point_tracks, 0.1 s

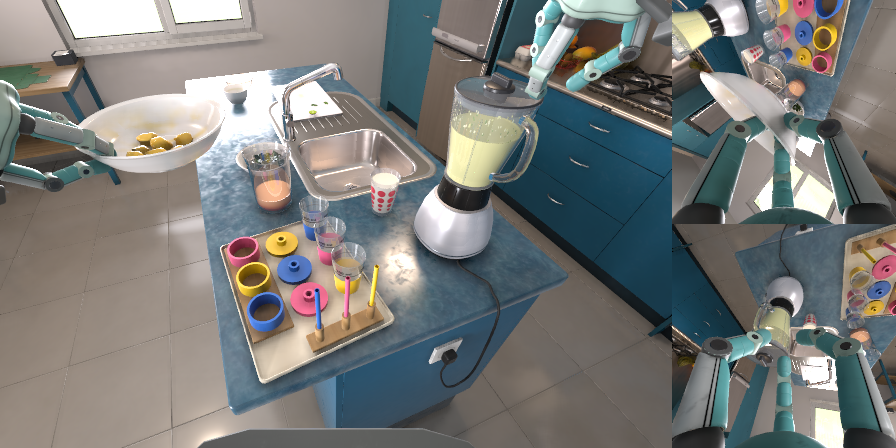R 265 -180 392, 12 44 89, -94 -24 25, 33, tips 0 -25 147, 21 12 146, -21 12 146. L -294 -81 401, 41 10 91, -40 91 8, 0, tips 0 6 146, 5 -7 145, -5 -7 146. Base. Head 0 43. Camera 644, 0 -73 -68
0: (616.8, -38.5, 0.285)
1: (576.8, 78.4, 0.386)
2: (528.4, 73.0, 0.399)
3: (0.000, -0.025, 0.147)
4: (0.021, 0.012, 0.146)
5: (-0.021, 0.012, 0.146)
10: (-42.3, 119.8, 0.292)
11: (96.7, 165.2, 0.402)
12: (102.3, 150.3, 0.400)
13: (0.000, 0.006, 0.146)
14: (0.005, -0.007, 0.145)
15: (-0.005, -0.007, 0.146)
base: (0.000, 0.000, 0.000)
head: (0.001, 0.750)

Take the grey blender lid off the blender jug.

0: (616.1, -39.7, 0.284)
1: (576.2, 77.9, 0.384)
2: (527.5, 72.5, 0.397)
3: (0.000, -0.026, 0.147)
10: (-46.9, 120.1, 0.291)
11: (87.1, 185.2, 0.403)
12: (107.2, 128.9, 0.396)
13: (0.000, -0.029, 0.115)
14: (-0.033, 0.019, 0.098)
15: (0.034, 0.020, 0.097)
base: (0.000, -0.033, 0.034)
